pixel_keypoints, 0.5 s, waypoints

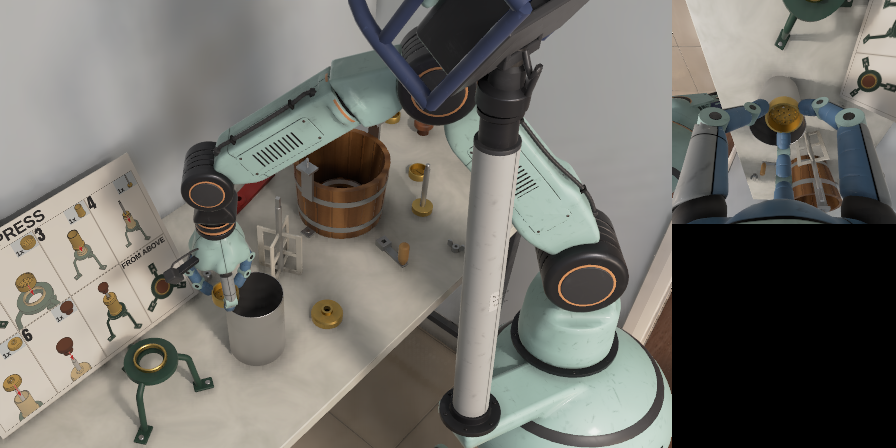R -179 108 1309, -1 69 72, -32 -69 65, 38, tips 0 -28 146, 24 13 146, -24 13 146. Base. Camera 1205, 2 -70 -72

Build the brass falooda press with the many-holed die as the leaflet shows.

R311589475329675482317647472t500509497i488493495m511494495 B500500500
